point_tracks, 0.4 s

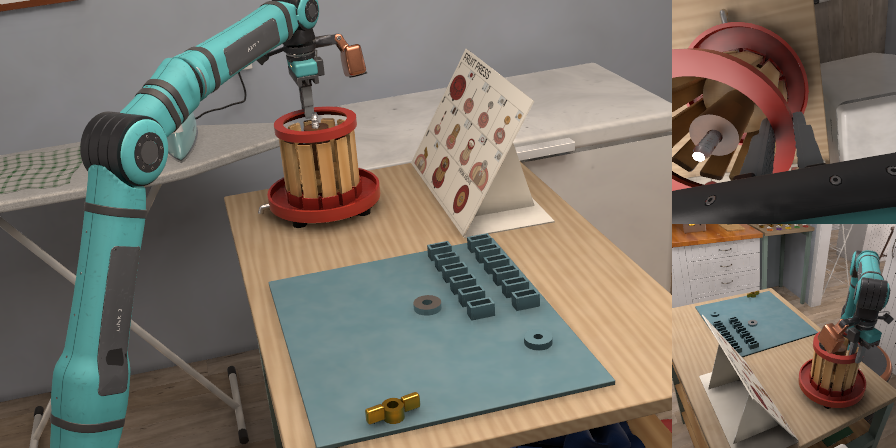R -62 -252 1969, 11 90 43, -23 -40 89, 20. Base. Camera 820, -11 -90 -43
0: (300.1, 56.9, 1.917)
1: (308.8, 112.2, 1.951)
2: (305.2, 107.1, 1.987)
base: (0.000, 0.000, 0.000)

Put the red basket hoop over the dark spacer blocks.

0: (300.9, 61.2, 1.922)
1: (308.7, 115.1, 1.964)
2: (306.9, 112.5, 1.982)
